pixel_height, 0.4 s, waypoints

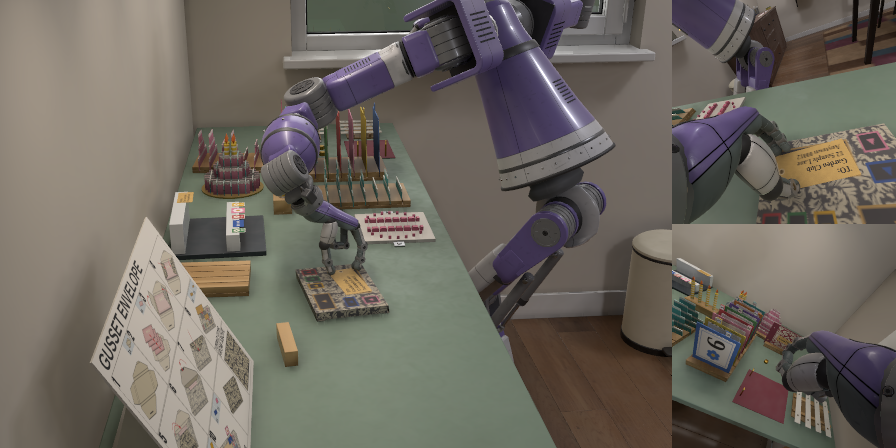R 243 448 2366, -10 99 -10, -99 -10 1, 0, tips 33 78 94, 29 110 121, 5 40 64, -10 38 59. L 9 695 1504, 6 98 -20, -85 -5 -53, 41, tips 15 -20 124, 23 -74 125, 7 -78 126, -10 -40 66. Base. Camera 730, 0 37 93, 100 1 0

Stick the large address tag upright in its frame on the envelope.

R423055282500500500500t500500501i500501500m500500500r500500500 L339267031499500502498t501500500i500500500m498504501r500499500 B500500500
